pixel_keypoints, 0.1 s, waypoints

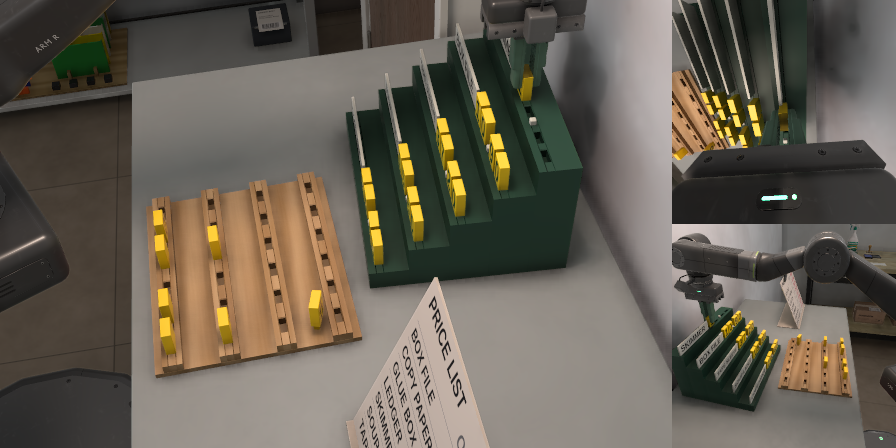R 231 -182 1128, 6 69 72, 99 -11 2, 11. Base. Camera 901, -6 -69 -72

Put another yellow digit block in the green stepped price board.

R696154502669283502706277502 B500500500
